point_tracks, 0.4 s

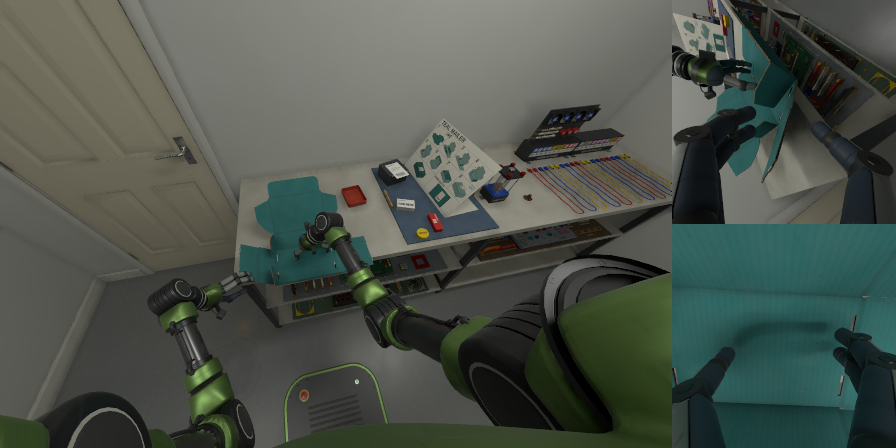R -99 121 933, -4 47 88, 94 -29 20, 110, tips 0 -64 145, 12 63 147, -12 63 147. L -320 215 792, 64 -13 76, -45 74 50, 61, tips 0 39 145, 12 -38 146, -12 -39 146. Base. Head -12 52. Camera 843, 0 -62 -79
0: (309.6, 240.6, 0.827)
1: (296.1, 257.1, 0.920)
2: (326.0, 247.3, 0.946)
3: (0.000, -0.064, 0.145)
4: (0.012, 0.063, 0.147)
5: (-0.012, 0.063, 0.147)
10: (208.3, 296.5, 0.701)
11: (241.9, 290.4, 0.813)
12: (247.4, 276.6, 0.772)
13: (0.000, 0.039, 0.145)
14: (0.012, -0.038, 0.146)
15: (-0.012, -0.039, 0.146)
base: (0.000, 0.000, 0.000)
head: (-0.208, 0.906)

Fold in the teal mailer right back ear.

0: (315.3, 241.6, 0.821)
1: (304.1, 255.2, 0.920)
2: (324.6, 241.4, 0.948)
3: (0.000, -0.049, 0.145)
4: (0.012, 0.049, 0.147)
5: (-0.012, 0.048, 0.147)
10: (214.9, 298.4, 0.670)
11: (249.6, 287.2, 0.781)
12: (249.5, 269.5, 0.742)
13: (0.000, 0.040, 0.145)
14: (0.012, -0.038, 0.147)
15: (-0.012, -0.038, 0.147)
head: (-0.206, 0.907)
